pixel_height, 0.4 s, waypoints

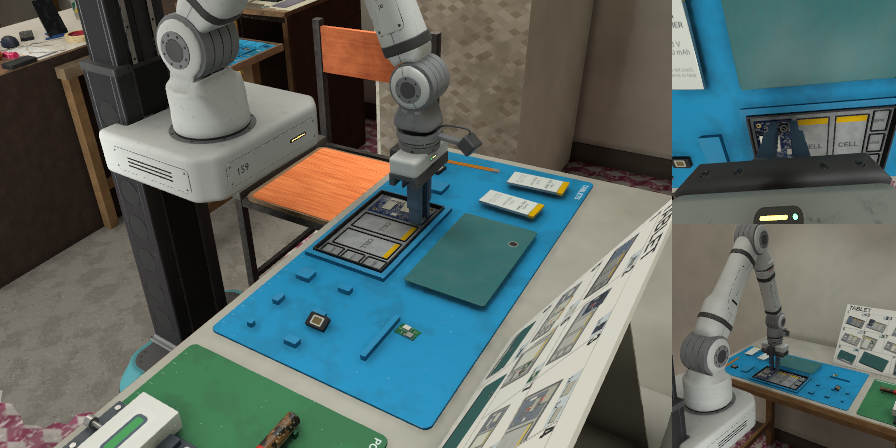R 105 548 899, 1 100 0, -56 1 -83, 16. Base. Camera 568, -3 53 85, 100 6 0

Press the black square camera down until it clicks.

R419209026500500500500 B500500500
